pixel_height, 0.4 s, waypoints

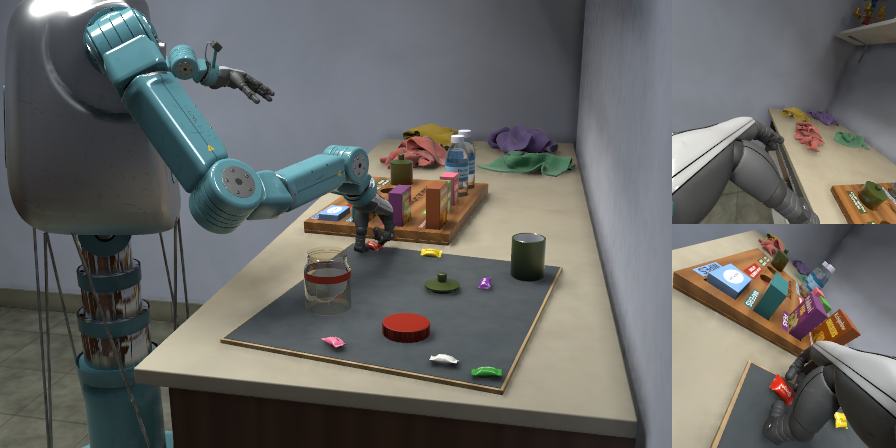R 66 479 1451, 0 100 0, 66 0 75, 21, tips 16 22 106, 17 72 107, 6 44 74. L -197 237 2016, 80 57 -18, -22 0 -98, 96, tips 15 12 123, 21 -106 124, 4 -106 125. Base. Camera 484, -1 28 96, 100 2 0

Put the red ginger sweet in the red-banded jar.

R373249005500500500491t501505500i501491500m500500500 L262096247
